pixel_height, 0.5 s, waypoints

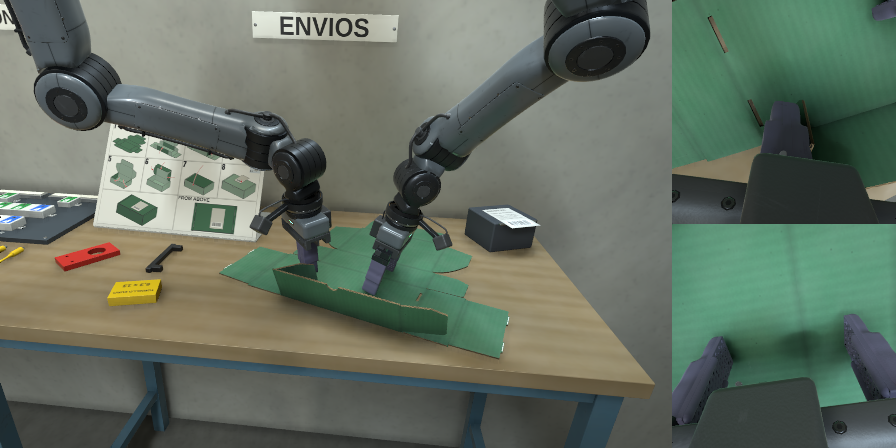R 101 417 748, -23 97 11, 43 0 90, 94. L -39 382 705, 7 99 15, 53 9 -85, 0. Base. Camera 435, 1 38 92, 100 -3 0

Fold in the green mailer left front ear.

R379278009501501500501 L317260055497458494500
